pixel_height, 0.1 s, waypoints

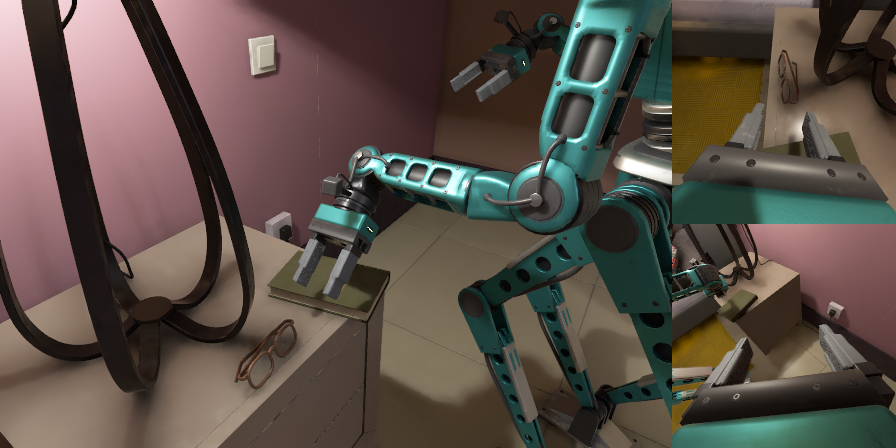R 296 230 1014, -81 53 -27, -30 1 95, 94. L -31 426 563, -43 67 -61, -75 12 65, 55. Camera 503, 0 49 87, 100 0 0

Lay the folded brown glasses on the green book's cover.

R469087273 L288286076491475493500
